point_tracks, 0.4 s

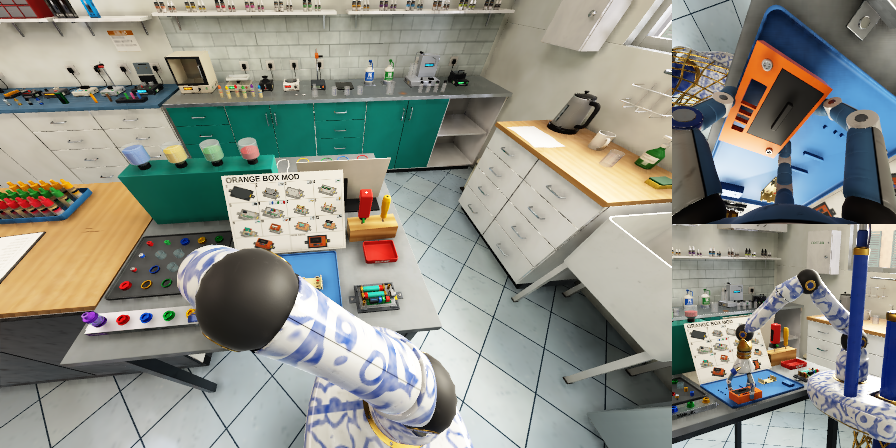R -280 271 677, -1 66 75, -10 -75 66, 80, tips 0 -61 146, 32 23 146, -37 22 146. Base. Camera 716, 0 -68 -73
0: (228.7, 296.3, 0.587)
1: (239.2, 330.6, 0.644)
2: (245.0, 297.1, 0.710)
3: (0.000, -0.061, 0.146)
4: (0.032, 0.023, 0.146)
5: (-0.037, 0.022, 0.146)
base: (0.000, 0.000, 0.000)

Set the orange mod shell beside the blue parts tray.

0: (230.3, 297.5, 0.594)
1: (241.5, 328.0, 0.657)
2: (245.7, 299.9, 0.712)
3: (0.000, -0.041, 0.145)
4: (0.030, 0.007, 0.144)
5: (-0.037, 0.011, 0.145)
